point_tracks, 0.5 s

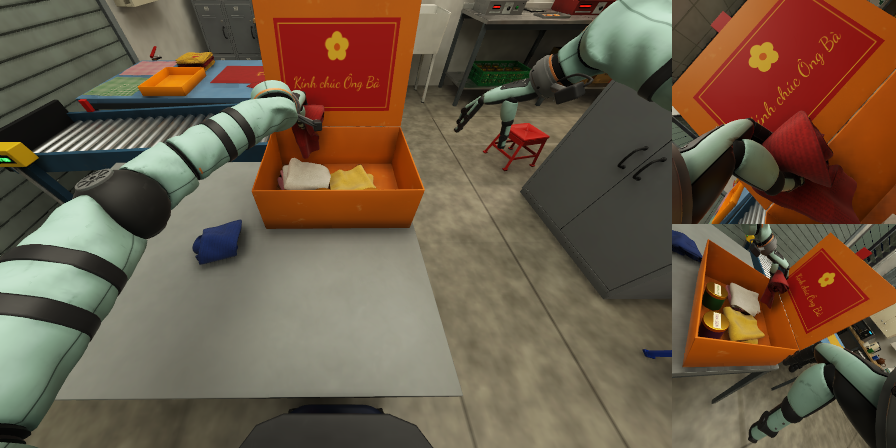R 308 -191 482, 0 64 77, -67 -57 47, 81, tips 13 -8 104, 18 86 105, 3 87 106. L -90 -288 618, 4 16 99, -7 98 -16, 16, tips 13 -20 105, 18 -49 106, 4 -49 105. Base. Head 0 36. Camera 472, 0 -64 -77
0: (513.0, 68.3, 0.389)
1: (502.8, 143.2, 0.458)
2: (457.0, 125.1, 0.505)
3: (0.013, -0.008, 0.104)
4: (0.018, 0.086, 0.105)
5: (0.003, 0.087, 0.106)
10: (292.2, 84.7, 0.500)
11: (301.7, 124.2, 0.616)
12: (302.9, 112.4, 0.621)
13: (0.013, -0.020, 0.105)
14: (0.018, -0.049, 0.106)
15: (0.004, -0.049, 0.105)
base: (0.000, 0.000, 0.000)
head: (0.001, 0.621)

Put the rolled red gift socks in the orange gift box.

0: (513.0, 68.4, 0.389)
1: (502.9, 143.3, 0.458)
2: (457.0, 125.2, 0.506)
10: (293.7, 95.4, 0.519)
11: (302.9, 129.3, 0.636)
12: (303.6, 122.6, 0.639)
13: (0.012, -0.024, 0.104)
14: (0.018, -0.047, 0.105)
15: (0.004, -0.048, 0.104)
